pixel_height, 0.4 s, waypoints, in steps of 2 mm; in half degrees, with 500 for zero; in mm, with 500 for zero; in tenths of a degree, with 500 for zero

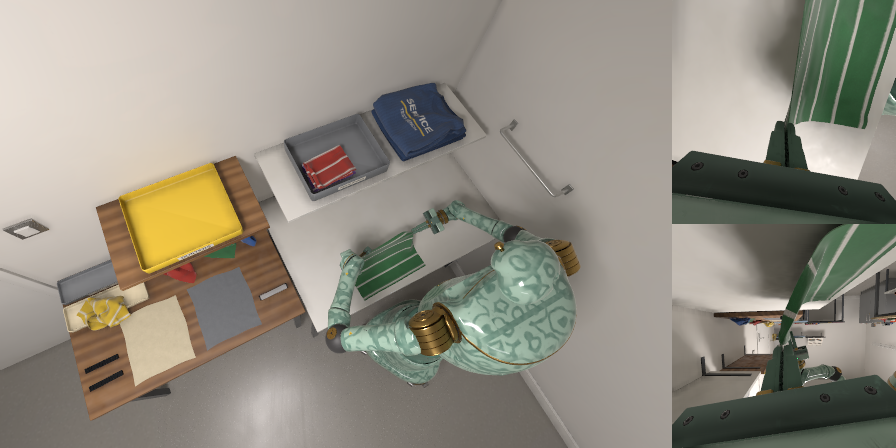R 472 1461 607, -88 28 -39, 45 20 -87, 2. L 170 1465 444, 7 95 29, 45 23 -87, 2. Base. Camera 2344, 7 92 39, 100 -7 0

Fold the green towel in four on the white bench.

R411229433506501501501 L347261432508499504501 B500500500
